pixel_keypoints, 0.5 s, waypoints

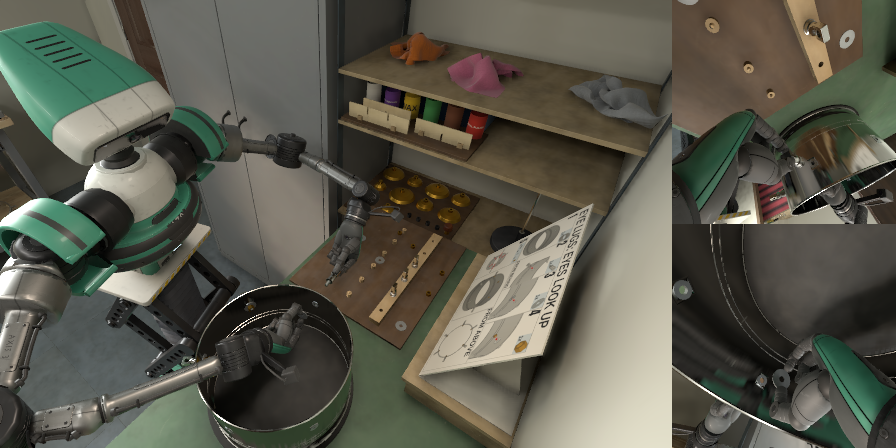R -78 203 841, 46 -59 66, 0 74 67, 12, tips 17 27 107, 17 65 108, 6 44 67, -10 41 60, -21 40 55. L 2 117 918, -48 61 -63, -3 -73 -68, 0, tips 16 -40 124, 16 -54 125, 6 -45 63, -10 -43 56, -22 -42 51. Base. Camera 833, 0 -73 -68

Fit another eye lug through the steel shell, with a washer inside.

R435695500465625502465635497t500501499i501496498m500500500r500500500l500500500 L515535493494579490494585490t501487495i502512496r500501500l500500500 B500500500
